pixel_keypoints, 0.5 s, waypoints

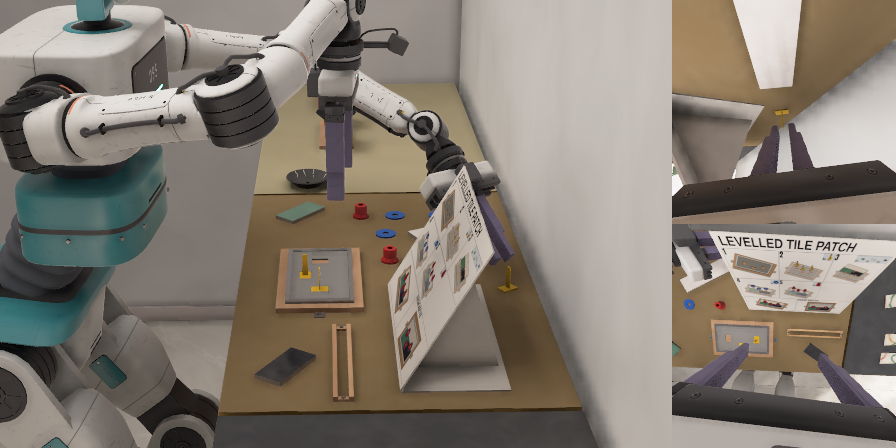R 6 -73 1656, 1 92 39, -9 39 -92, 128. L 272 50 1861, 43 82 -38, 85 -22 49, 18. Base. Camera 822, -1 -92 -39

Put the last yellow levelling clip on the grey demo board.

R502309500 L636478494678563494661570494 B500500500
